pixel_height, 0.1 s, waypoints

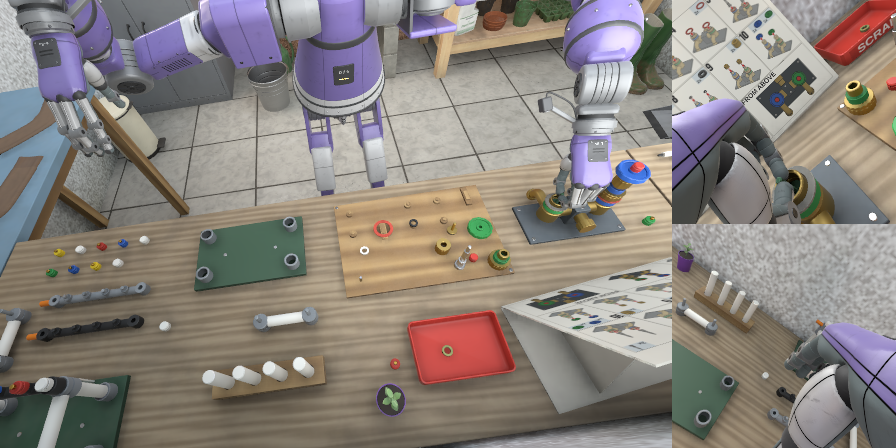R -424 347 442, 0 100 0, 14 0 -99, 96, tips 15 -12 123, 21 106 124, 4 106 125, -13 107 122. L 417 584 396, -1 100 -7, 5 7 100, 0, tips 18 -35 106, 19 -54 108, 6 -44 74, -10 -40 66. Base. Camera 663, -8 85 52, 100 9 0

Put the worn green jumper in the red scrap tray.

R111122317500500500500 L564193098t501498498i501503498m500500496r500500496 B500500500
